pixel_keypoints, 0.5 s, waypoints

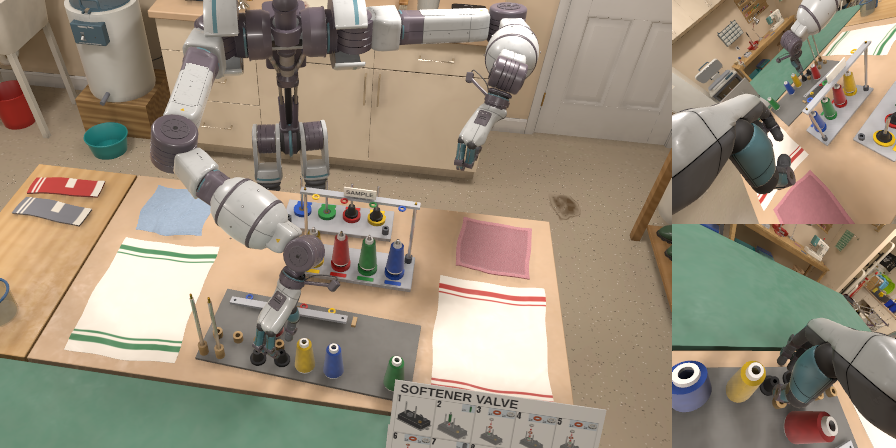R -139 297 1539, 0 72 70, -69 51 -52, 34, tips 21 30 153, 34 85 155, 9 85 154. L 357 -164 1670, -1 72 69, 54 -58 61, 15, tips 24 -33 134, 26 -82 136, 8 -55 93. Base. Camera 1372, 1 -72 -69

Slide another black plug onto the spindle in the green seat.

R441651522451683519438701522t500499499i500500500m500500500 L637354500t500500500i500500500m500500500 B500500500
